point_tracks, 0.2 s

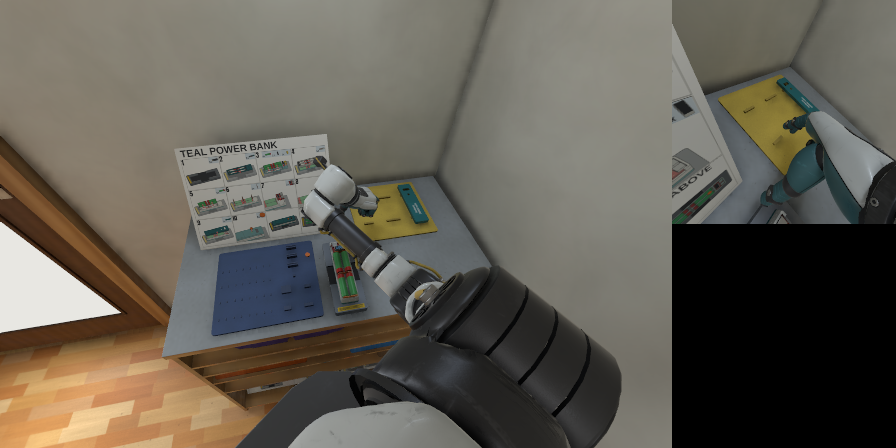R 55 -33 847, -12 55 82, 85 -37 37, 96, tips 15 -12 123, 24 105 125, 7 106 125, -10 40 66, -21 39 60. Base. Head -46 48. Camera 1523, 0 -66 -75
0: (361.4, 185.5, 0.748)
1: (337.1, 219.1, 0.825)
2: (369.0, 205.3, 0.868)
3: (0.015, -0.012, 0.123)
4: (0.024, 0.105, 0.125)
5: (0.007, 0.106, 0.125)
6: (-0.010, 0.040, 0.066)
7: (-0.021, 0.039, 0.060)
base: (0.000, 0.000, 0.000)
head: (-0.796, 0.837)

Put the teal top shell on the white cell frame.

0: (361.5, 185.5, 0.748)
1: (337.2, 219.0, 0.826)
2: (369.1, 205.2, 0.869)
4: (0.024, 0.105, 0.124)
5: (0.007, 0.105, 0.125)
7: (-0.021, 0.040, 0.060)
base: (-0.005, -0.029, 0.044)
